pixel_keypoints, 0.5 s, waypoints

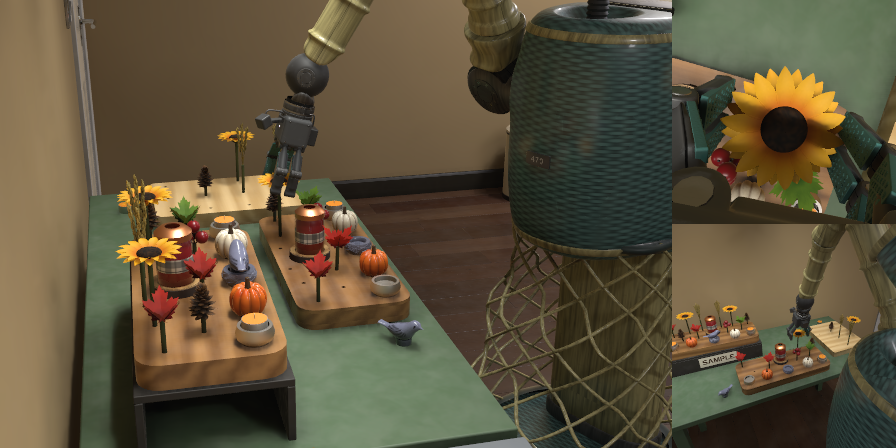R -118 -85 1888, -27 92 29, -23 -35 91, 89. Camera 746, 0 -94 -35

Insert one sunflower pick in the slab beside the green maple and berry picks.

R457364502448461497437432507
